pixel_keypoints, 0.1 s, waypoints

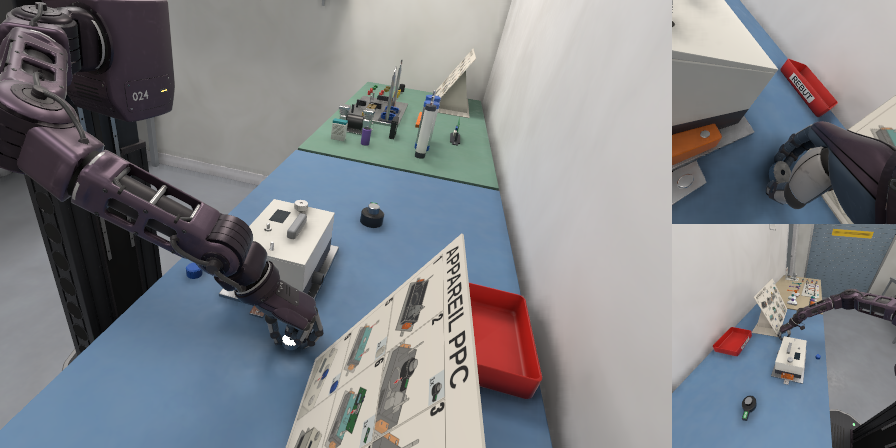R -68 177 643, -11 86 50, 99 5 13, 24, tips 12 20 104, 20 55 105, 5 57 106, -8 36 47, -19 36 43. Base. Camera 1358, 11 -86 -50

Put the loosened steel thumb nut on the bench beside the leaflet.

R461576499432667496478669502t500487500i500516500m500514499r500497504l500499504 B500500500
